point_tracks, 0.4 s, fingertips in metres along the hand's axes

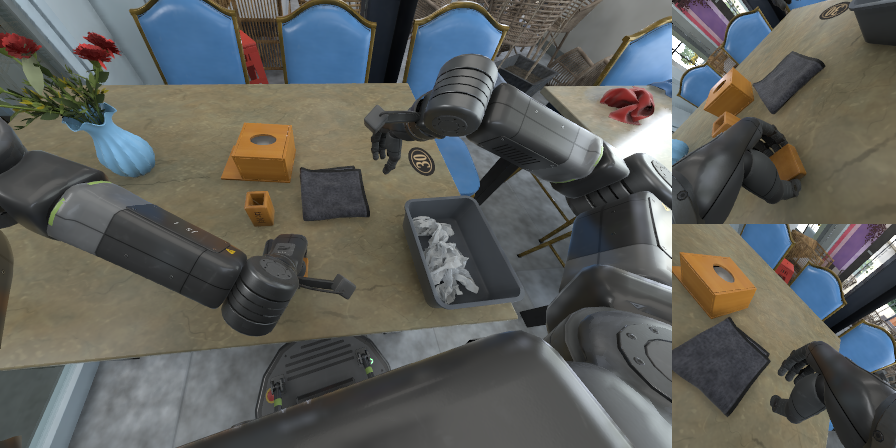R 104 -140 499, -4 52 85, -28 -82 49, 30, tips 15 24 124, 21 69 125, 4 69 125, -13 69 122, -28 71 109. L -81 95 490, -4 51 86, -2 86 -52, 47, tips 15 -13 124, 21 -75 125, 4 -75 125, -12 -75 122, -28 -90 109. Base. Camera 499, 4 -51 -86
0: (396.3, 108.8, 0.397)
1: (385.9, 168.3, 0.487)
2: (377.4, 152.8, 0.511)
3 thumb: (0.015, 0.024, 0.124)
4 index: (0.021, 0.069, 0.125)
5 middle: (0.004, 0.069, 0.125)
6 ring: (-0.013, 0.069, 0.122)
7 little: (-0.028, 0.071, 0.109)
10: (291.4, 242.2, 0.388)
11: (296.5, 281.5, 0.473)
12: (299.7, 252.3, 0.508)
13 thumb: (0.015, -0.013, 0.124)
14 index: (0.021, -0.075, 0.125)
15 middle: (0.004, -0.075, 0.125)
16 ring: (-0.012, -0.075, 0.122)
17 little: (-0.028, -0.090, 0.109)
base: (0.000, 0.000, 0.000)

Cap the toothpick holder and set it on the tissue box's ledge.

0: (396.0, 108.9, 0.397)
1: (385.8, 168.3, 0.487)
2: (377.2, 152.9, 0.511)
5 middle: (0.004, 0.068, 0.125)
7 little: (-0.028, 0.072, 0.109)
10: (289.0, 236.1, 0.371)
11: (295.4, 273.8, 0.461)
12: (297.9, 251.7, 0.487)
13 thumb: (0.018, -0.051, 0.114)
14 index: (0.020, -0.056, 0.121)
15 middle: (0.004, -0.063, 0.122)
16 ring: (-0.012, -0.069, 0.121)
17 little: (-0.028, -0.087, 0.110)
